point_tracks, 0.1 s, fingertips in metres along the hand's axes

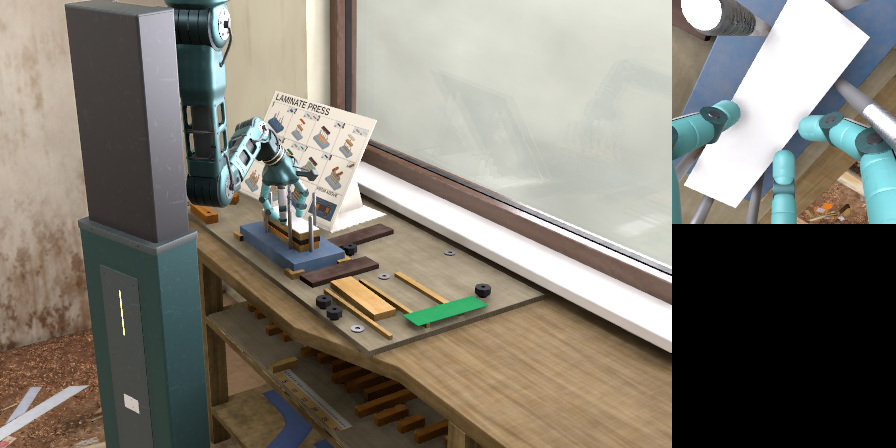R -134 -18 2241, 3 93 37, -82 24 -53, 42, tips 0 -47 153, 19 11 151, -16 9 150. Base. Camera 926, 0 -93 -37
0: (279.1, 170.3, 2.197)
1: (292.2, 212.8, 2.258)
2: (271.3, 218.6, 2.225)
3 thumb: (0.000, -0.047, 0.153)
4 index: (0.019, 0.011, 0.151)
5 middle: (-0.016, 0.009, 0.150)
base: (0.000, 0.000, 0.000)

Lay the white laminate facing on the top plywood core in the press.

0: (279.1, 170.7, 2.197)
1: (289.8, 213.8, 2.254)
2: (273.8, 218.2, 2.229)
3 thumb: (0.000, -0.041, 0.152)
4 index: (0.016, 0.009, 0.150)
5 middle: (-0.015, 0.009, 0.150)
